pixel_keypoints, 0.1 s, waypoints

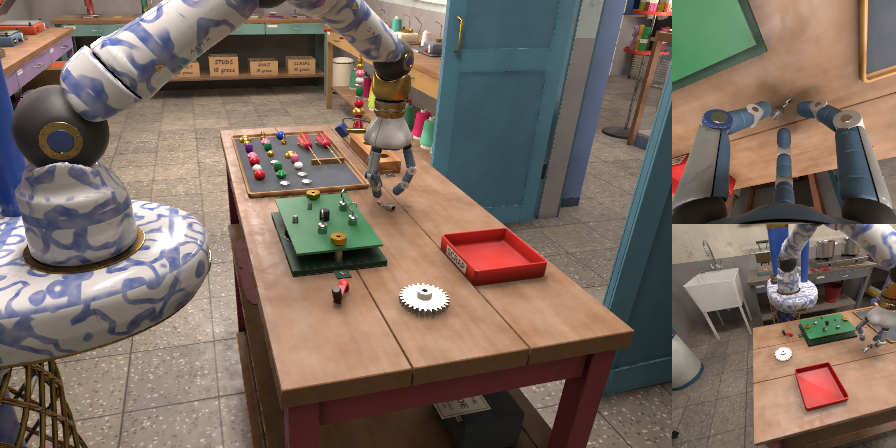R 98 -75 1080, -2 89 45, 58 -35 74, 34, tips 0 -25 147, 22 13 146, -21 12 147. Base. Camera 1300, 2 -90 -44

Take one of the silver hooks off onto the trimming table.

R548374516541465515548452515t500500499i500500500m500500499 B500500500
